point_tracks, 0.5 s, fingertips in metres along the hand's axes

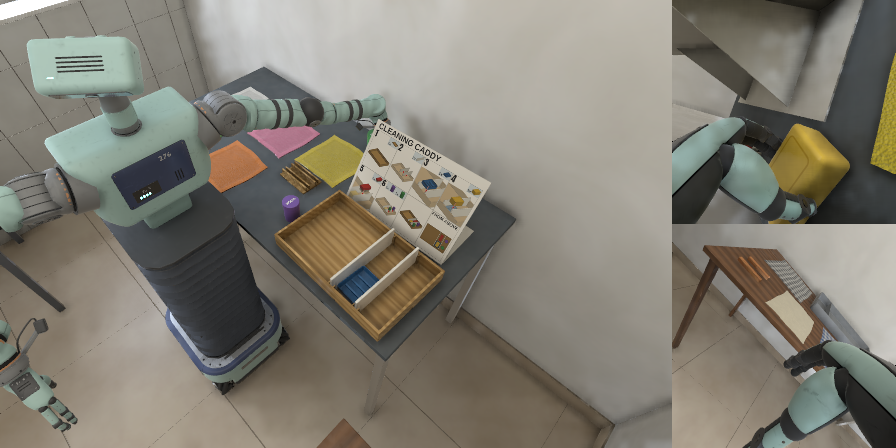R -563 367 801, 0 62 78, 69 56 -45, 81, tips 13 -10 103, 18 89 104, 3 90 105. L 210 -260 1522, 22 53 82, -40 -72 57, 50, tips 12 -8 105, 17 -71 105, 3 -71 105. Base. Camera 1858, 0 -62 -78
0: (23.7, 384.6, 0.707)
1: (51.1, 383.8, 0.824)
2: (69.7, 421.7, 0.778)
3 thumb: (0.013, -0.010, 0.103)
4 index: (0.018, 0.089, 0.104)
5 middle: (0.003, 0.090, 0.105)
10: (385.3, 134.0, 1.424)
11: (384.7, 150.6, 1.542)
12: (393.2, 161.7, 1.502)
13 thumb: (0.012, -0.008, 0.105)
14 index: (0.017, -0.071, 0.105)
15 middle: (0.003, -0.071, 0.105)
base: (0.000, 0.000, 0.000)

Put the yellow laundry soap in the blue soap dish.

0: (23.7, 384.7, 0.707)
1: (51.2, 383.8, 0.824)
2: (69.7, 421.7, 0.778)
10: (385.8, 131.3, 1.412)
11: (386.1, 149.4, 1.526)
12: (392.9, 158.1, 1.494)
13 thumb: (0.015, -0.039, 0.098)
14 index: (0.017, -0.048, 0.101)
15 middle: (0.003, -0.061, 0.103)
base: (0.000, 0.000, -0.001)
